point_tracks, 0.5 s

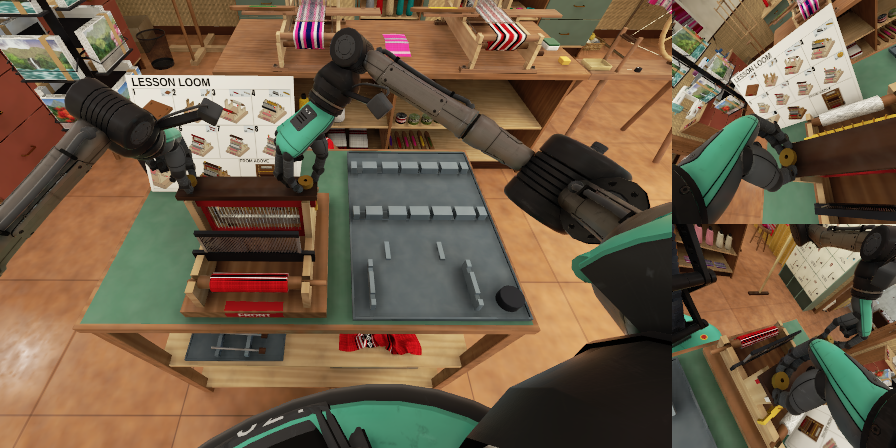R -57 -81 555, 1 60 80, -87 40 -29, 21, tips 14 28 124, 24 64 125, 7 64 125, -10 40 64, -21 39 57. L -275 -82 553, -1 62 78, 34 74 -58, 23, tips 16 -26 124, 24 -64 126, 6 -63 125, -10 -40 66, -22 -39 60. Base. Head -20 51. Camera 1427, 1 -62 -79
0: (297.6, 122.9, 0.459)
1: (314.4, 175.4, 0.561)
2: (294.4, 183.3, 0.548)
3: (0.014, 0.028, 0.124)
4: (0.024, 0.064, 0.125)
5: (0.007, 0.064, 0.125)
6: (-0.010, 0.040, 0.064)
7: (-0.021, 0.039, 0.057)
10: (156.6, 120.7, 0.459)
11: (186.5, 186.2, 0.541)
12: (185.4, 171.2, 0.565)
13: (0.016, -0.026, 0.124)
14: (0.024, -0.064, 0.126)
15: (0.006, -0.063, 0.125)
16: (-0.010, -0.040, 0.066)
17: (-0.022, -0.039, 0.060)
base: (0.000, 0.000, 0.000)
head: (-0.354, 0.886)

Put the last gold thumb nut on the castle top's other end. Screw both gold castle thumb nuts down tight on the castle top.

0: (296.1, 122.9, 0.458)
1: (308.5, 182.5, 0.549)
2: (297.7, 176.5, 0.558)
3: (0.017, 0.041, 0.121)
4: (0.023, 0.059, 0.123)
5: (0.006, 0.058, 0.123)
6: (-0.010, 0.040, 0.059)
7: (-0.021, 0.039, 0.054)
10: (155.8, 120.9, 0.458)
11: (179.0, 181.8, 0.547)
12: (192.1, 175.4, 0.558)
13: (0.016, -0.040, 0.121)
14: (0.023, -0.058, 0.124)
15: (0.006, -0.057, 0.123)
16: (-0.010, -0.040, 0.060)
17: (-0.020, -0.040, 0.055)
head: (-0.353, 0.885)
